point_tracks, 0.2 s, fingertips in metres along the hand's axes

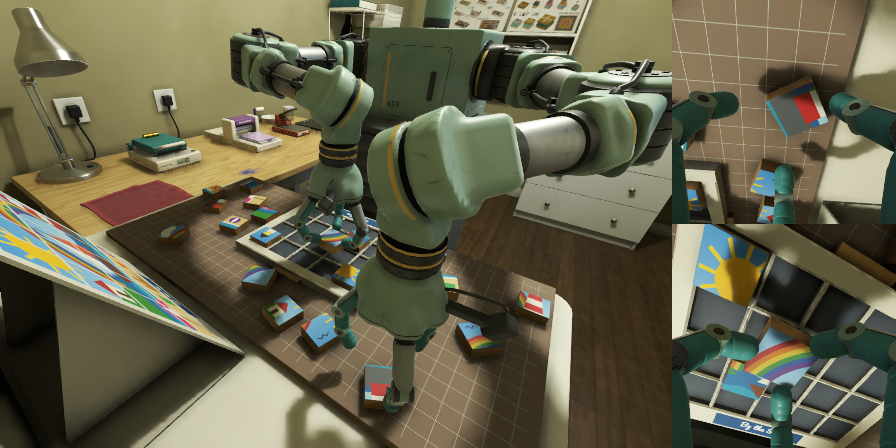R -6 27 560, -6 85 53, -77 -37 51, 45, tips 0 -29 135, 28 13 133, -28 14 133. L 59 158 360, -4 84 53, -1 53 -84, 80, tips 0 48 146, 42 -24 146, -42 -24 146. Base. Camera 377, 4 -86 -52
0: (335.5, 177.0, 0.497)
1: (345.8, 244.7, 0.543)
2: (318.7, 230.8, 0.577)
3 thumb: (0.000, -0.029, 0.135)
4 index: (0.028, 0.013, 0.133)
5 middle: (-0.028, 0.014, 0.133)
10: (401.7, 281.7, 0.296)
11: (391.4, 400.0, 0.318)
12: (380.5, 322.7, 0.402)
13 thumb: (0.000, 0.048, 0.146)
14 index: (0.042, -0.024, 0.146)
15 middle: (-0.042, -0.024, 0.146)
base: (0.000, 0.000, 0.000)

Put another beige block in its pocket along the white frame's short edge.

0: (345.9, 180.8, 0.502)
1: (352.9, 245.4, 0.553)
2: (330.4, 235.5, 0.577)
3 thumb: (0.000, -0.025, 0.133)
4 index: (0.014, 0.009, 0.126)
5 middle: (-0.014, 0.011, 0.126)
10: (403.5, 298.6, 0.287)
11: (390.3, 419.8, 0.308)
12: (384.0, 336.6, 0.393)
15 middle: (-0.042, -0.023, 0.146)
